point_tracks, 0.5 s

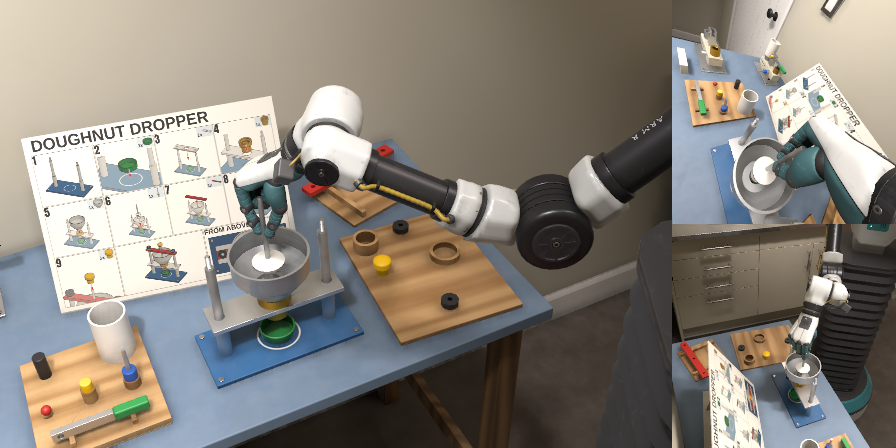R -107 5 1222, -1 81 59, -90 -26 34, 0, tips 16 36 124, 16 54 126, 6 45 63, -10 43 56, -22 42 51. Base. Camera 1000, -5 -77 -63
0: (258.2, 155.8, 1.151)
1: (267.8, 228.1, 1.218)
2: (255.8, 224.5, 1.225)
3: (0.016, 0.036, 0.124)
4: (0.016, 0.054, 0.126)
5: (0.006, 0.045, 0.063)
6: (-0.010, 0.043, 0.056)
7: (-0.022, 0.042, 0.051)
base: (0.000, 0.000, 0.000)

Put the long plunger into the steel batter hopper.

0: (259.9, 166.9, 1.163)
1: (269.3, 237.9, 1.230)
2: (257.4, 234.3, 1.237)
3: (0.017, 0.045, 0.122)
4: (0.018, 0.046, 0.123)
5: (0.006, 0.044, 0.063)
7: (-0.021, 0.041, 0.051)
